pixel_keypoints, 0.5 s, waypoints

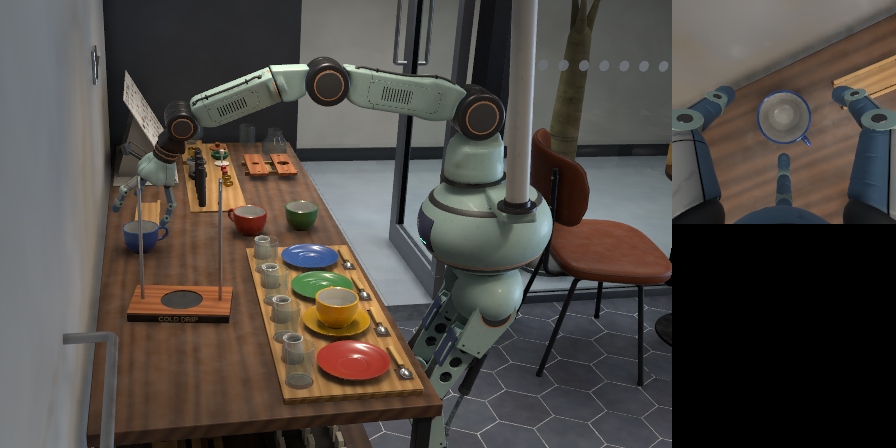R -477 -43 1977, -48 78 41, 61 -4 79, 118, tips 0 -67 147, 58 33 147, -58 33 146. Base. Camera 834, 5 -93 -37

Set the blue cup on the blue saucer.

R325447512286508513325503508t500511500i493496500m509496501 B500500500
